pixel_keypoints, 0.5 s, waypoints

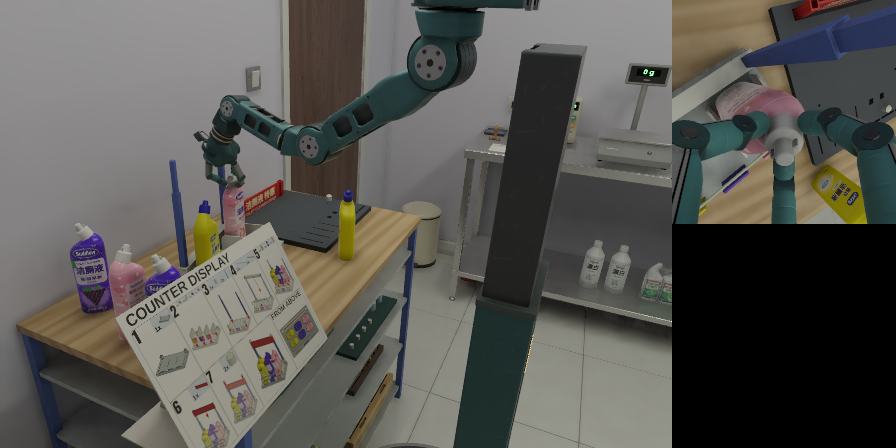R -299 -127 1443, 8 61 79, 93 -33 17, 28, tips 0 -22 152, 18 11 153, -20 12 153. Base. Camera 718, 2 -91 -41

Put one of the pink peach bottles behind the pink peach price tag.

R385388501384438499406427501t500491501i508505499m494503500 B500500500
